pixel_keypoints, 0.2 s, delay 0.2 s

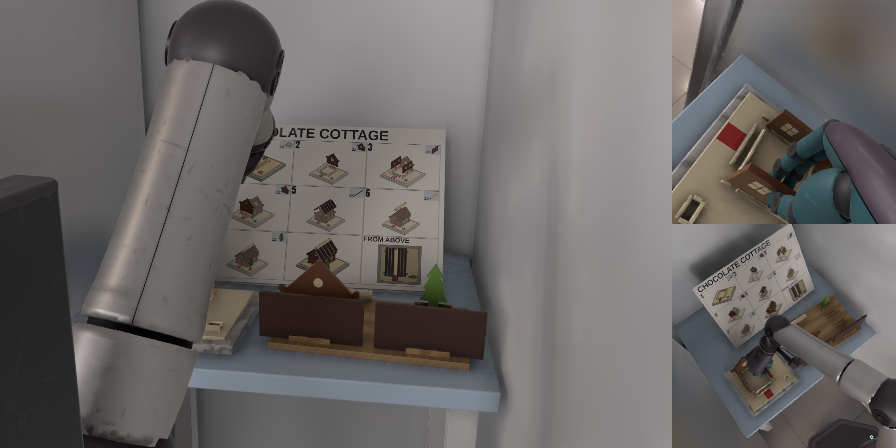R -213 73 974, 12 96 27, -99 8 14, 3, tips 15 38 124, 24 55 126, 6 56 125, -10 42 56, -22 42 51. Base. Camera 430, 2 -96 -28

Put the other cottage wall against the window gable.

R351456504366570506354571505t502516494i498491497m499492496r500500500l501499501
